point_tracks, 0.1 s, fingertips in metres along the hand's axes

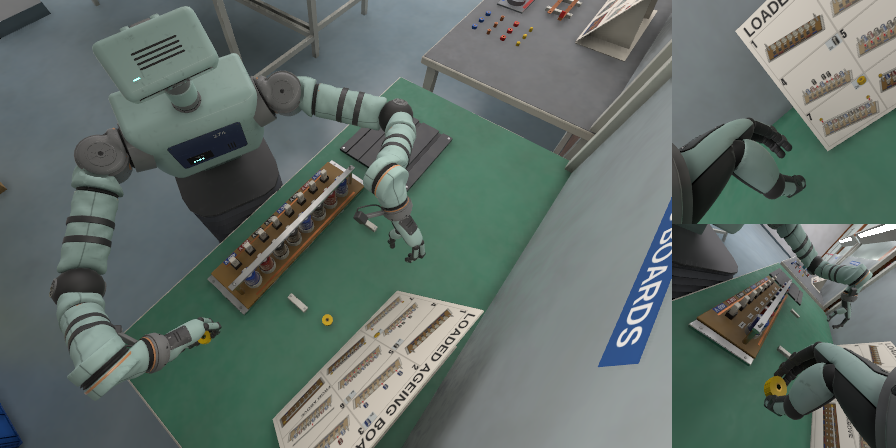R -282 242 677, 3 46 89, 80 -55 26, 22, tips 13 21 104, 19 55 105, 5 55 105. L 155 64 754, -7 52 85, -79 -56 27, 34, tips 13 -16 104, 20 -63 105, 5 -63 105. Base. Camera 832, -3 -46 -89
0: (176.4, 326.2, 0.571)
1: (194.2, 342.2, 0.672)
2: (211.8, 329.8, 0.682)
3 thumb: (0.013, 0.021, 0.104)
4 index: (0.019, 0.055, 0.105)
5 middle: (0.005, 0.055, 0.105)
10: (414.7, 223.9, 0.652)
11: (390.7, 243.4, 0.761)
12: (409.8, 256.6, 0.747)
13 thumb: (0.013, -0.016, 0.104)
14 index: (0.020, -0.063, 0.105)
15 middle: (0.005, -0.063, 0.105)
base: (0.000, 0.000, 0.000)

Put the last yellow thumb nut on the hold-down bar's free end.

0: (176.3, 326.0, 0.571)
1: (197.6, 339.7, 0.674)
2: (208.5, 332.0, 0.680)
3 thumb: (0.013, 0.032, 0.102)
4 index: (0.019, 0.049, 0.104)
5 middle: (0.005, 0.052, 0.104)
10: (397.7, 220.6, 0.659)
11: (381.4, 237.6, 0.773)
12: (399.7, 250.6, 0.756)
